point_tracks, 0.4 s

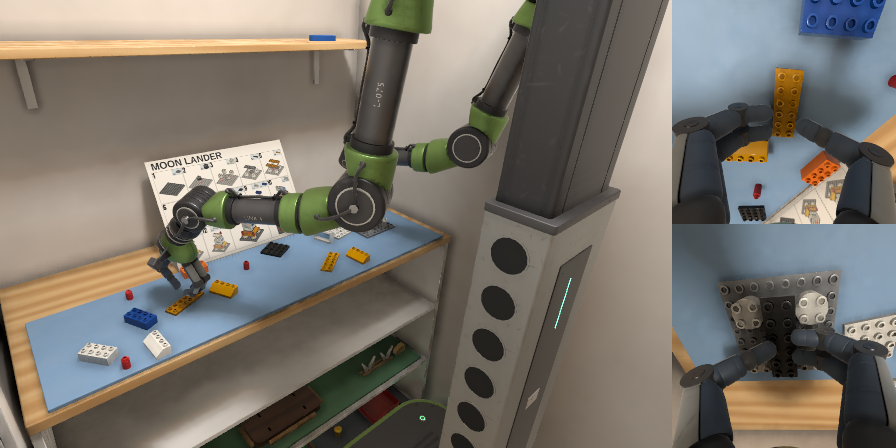R 103 -23 1381, -1 89 45, -75 30 -59, 14, tips 0 -16 130, 12 15 130, -12 15 130. L -352 155 985, -3 90 44, -91 -21 36, 22, tips 0 20 130, 12 -19 130, -12 -19 130. Base. Camera 626, 3 -90 -44
0: (368.3, 181.3, 1.327)
1: (370.4, 214.4, 1.392)
2: (362.9, 217.4, 1.371)
3: (0.000, -0.016, 0.130)
4: (0.012, 0.015, 0.130)
5: (-0.012, 0.015, 0.130)
10: (176.3, 244.4, 0.932)
11: (176.1, 287.3, 0.993)
12: (190.3, 292.2, 0.977)
13: (0.000, 0.020, 0.130)
14: (0.012, -0.019, 0.130)
15: (-0.012, -0.019, 0.130)
base: (0.000, 0.000, 0.000)

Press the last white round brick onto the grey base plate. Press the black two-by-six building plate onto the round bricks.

0: (368.8, 184.9, 1.332)
1: (369.4, 218.5, 1.391)
2: (365.1, 220.3, 1.379)
3: (0.000, -0.010, 0.127)
4: (0.012, 0.011, 0.128)
5: (-0.012, 0.010, 0.128)
10: (176.3, 244.3, 0.933)
11: (176.0, 287.3, 0.993)
12: (190.3, 292.2, 0.978)
15: (-0.012, -0.019, 0.131)
